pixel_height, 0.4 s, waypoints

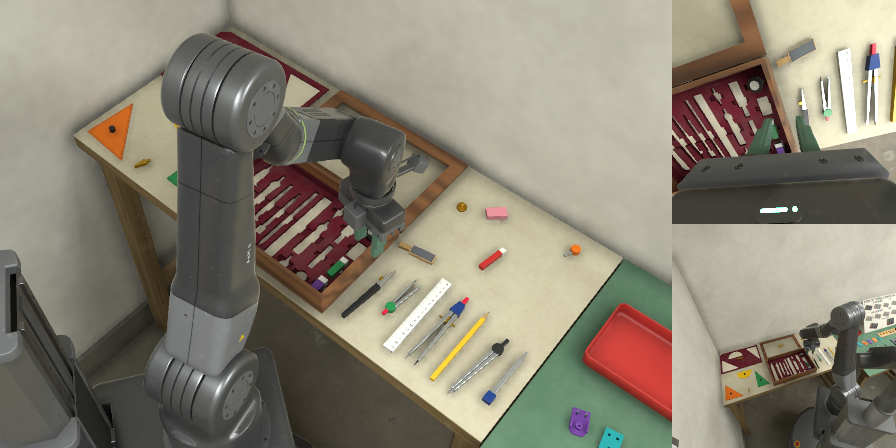R 60 1063 780, -1 100 0, 61 0 -79, 33. Base. Camera 1148, 0 79 61, 100 0 0

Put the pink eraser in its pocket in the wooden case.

R440216069499539499500 B500500500
